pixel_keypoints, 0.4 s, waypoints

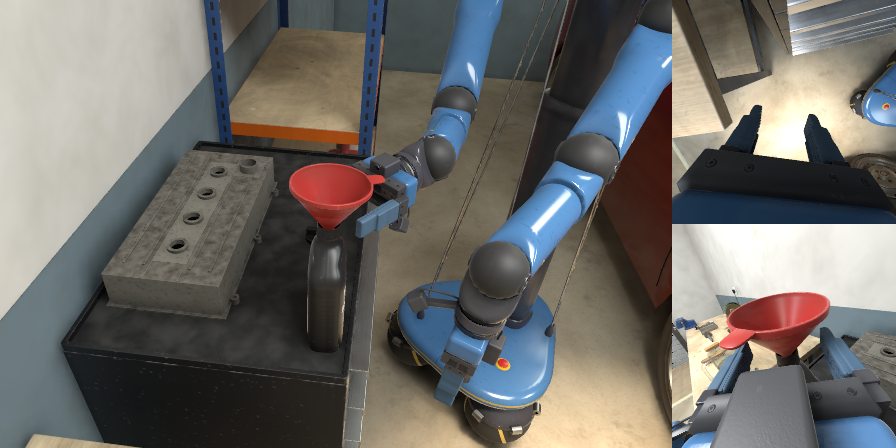R 3 -22 741, -72 40 -56, -69 -46 56, 94. L 178 240 794, -15 81 57, 47 -45 76, 58. Camera 675, 3 -79 -61

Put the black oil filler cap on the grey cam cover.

R567408551522472599496446581 L637648500
